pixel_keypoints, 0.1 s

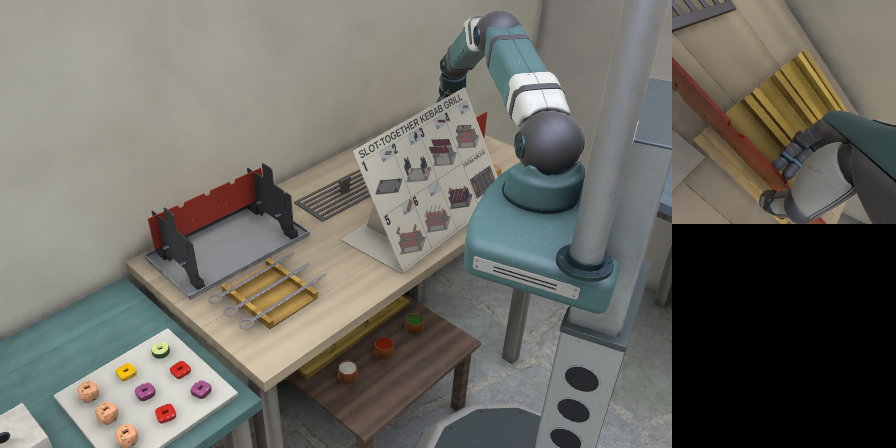R 326 -241 1979, 44 82 36, -60 -3 80, 24, tips 15 27 124, 21 66 125, 4 66 125. Base. Camera 1042, -2 -81 -59

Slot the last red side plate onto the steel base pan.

R596316500618371502608373498t500505500i500495500m500496500 B500500500
